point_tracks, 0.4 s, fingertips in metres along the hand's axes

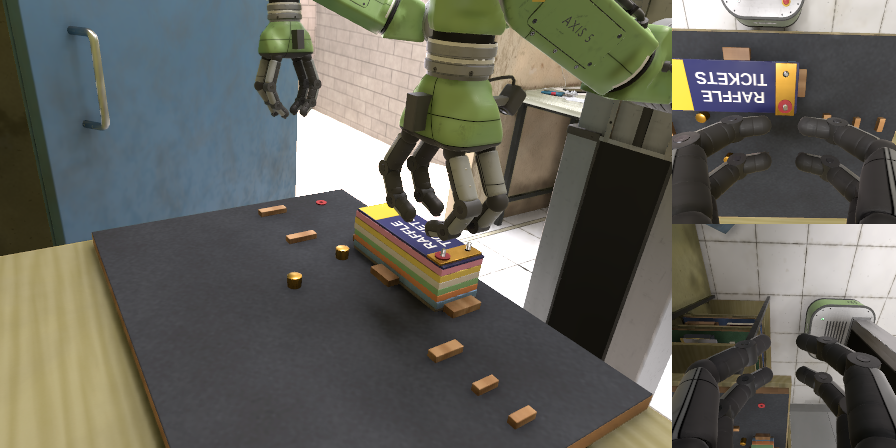R -86 -213 940, 2 95 33, 83 -20 52, 23, tips 18 -20 147, 18 20 147, -18 20 147, -18 -20 147. L 98 3 513, -6 90 43, 51 40 -76, 22, tips 18 19 130, 18 -19 131, -18 -19 130, -18 19 130. Base. Camera 1235, 6 -90 -43
0: (284.8, 38.3, 0.901)
1: (277.8, 108.5, 0.928)
2: (298.3, 106.6, 0.951)
3 thumb: (0.018, -0.020, 0.147)
4 index: (0.018, 0.020, 0.147)
5 middle: (-0.018, 0.020, 0.147)
6 ring: (-0.018, -0.020, 0.147)
10: (451.1, 106.3, 0.461)
11: (446.4, 234.1, 0.497)
12: (419.2, 217.4, 0.529)
13 thumb: (0.018, 0.019, 0.130)
14 index: (0.018, -0.019, 0.131)
15 middle: (-0.018, -0.019, 0.130)
16 ring: (-0.018, 0.019, 0.130)
base: (0.000, 0.000, 0.000)

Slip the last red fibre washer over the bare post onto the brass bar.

0: (284.8, 38.2, 0.901)
1: (277.9, 108.5, 0.928)
2: (298.4, 106.6, 0.951)
10: (439.7, 101.5, 0.475)
11: (436.5, 226.6, 0.510)
12: (409.5, 210.1, 0.543)
13 thumb: (0.018, 0.020, 0.130)
14 index: (0.018, -0.019, 0.130)
